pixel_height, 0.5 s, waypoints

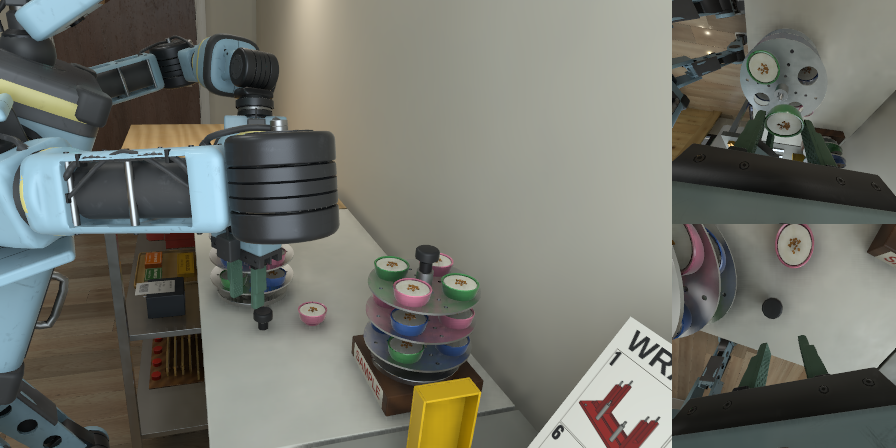R -124 418 722, 0 100 1, 78 0 -62, 40. L -133 290 902, 6 94 -34, 98 1 20, 50. Camera 507, 2 37 93, 100 -5 0

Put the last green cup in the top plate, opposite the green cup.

R246293089500500500500 L272215169500500499490
